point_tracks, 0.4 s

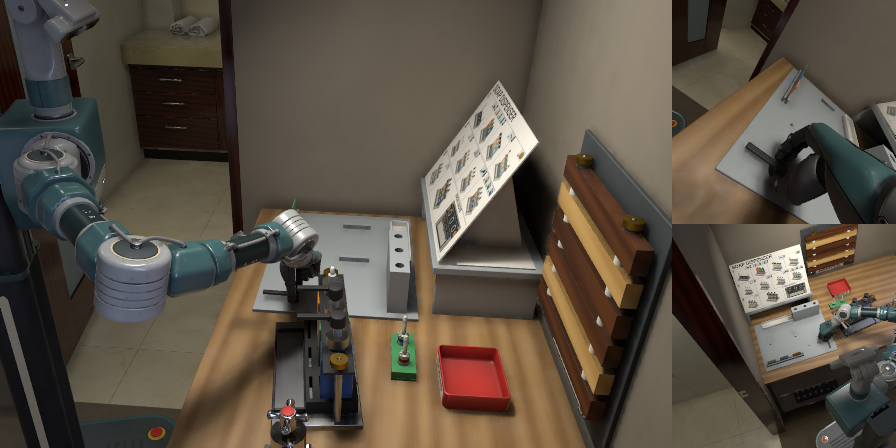R -88 141 1261, -2 88 48, 7 -47 88, 17, tips 15 30 124, 24 63 125, 6 62 125, -10 40 61, -21 40 55. Base. Camera 750, 2 -88 -47
0: (291.7, 241.0, 1.204)
1: (291.4, 296.1, 1.244)
2: (293.7, 285.9, 1.277)
3: (0.015, 0.030, 0.124)
4: (0.024, 0.063, 0.125)
5: (0.006, 0.062, 0.125)
6: (-0.010, 0.040, 0.061)
7: (-0.021, 0.040, 0.055)
base: (0.000, 0.000, 0.000)

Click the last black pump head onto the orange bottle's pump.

0: (292.1, 232.4, 1.192)
1: (292.2, 286.3, 1.239)
2: (293.6, 280.1, 1.259)
3: (0.017, 0.048, 0.118)
4: (0.023, 0.053, 0.122)
5: (0.006, 0.055, 0.122)
6: (-0.010, 0.041, 0.057)
7: (-0.021, 0.040, 0.052)
